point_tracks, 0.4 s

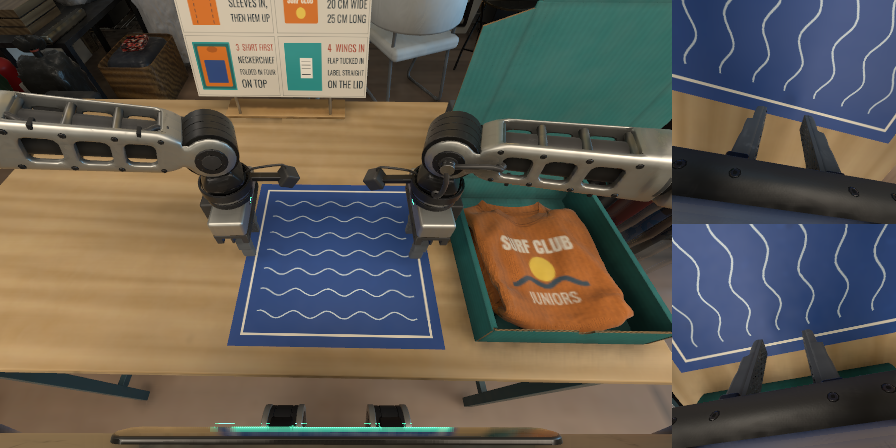R 137 28 520, 0 58 82, 1 -82 58, 41. L -150 25 520, 0 57 82, 3 82 -57, 39. Base. Head 0 55. Camera 1289, 0 -57 -82
0: (431.0, 194.0, 0.422)
1: (415.5, 254.2, 0.502)
2: (410.7, 224.8, 0.537)
10: (230.1, 192.2, 0.422)
11: (247.5, 251.8, 0.504)
12: (251.9, 223.5, 0.537)
base: (0.000, 0.000, 0.000)
head: (0.001, 0.961)

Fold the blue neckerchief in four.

0: (429.3, 196.3, 0.426)
1: (414.1, 255.6, 0.507)
2: (409.7, 226.4, 0.542)
10: (237.5, 192.3, 0.428)
11: (253.1, 251.1, 0.510)
12: (258.8, 223.2, 0.544)
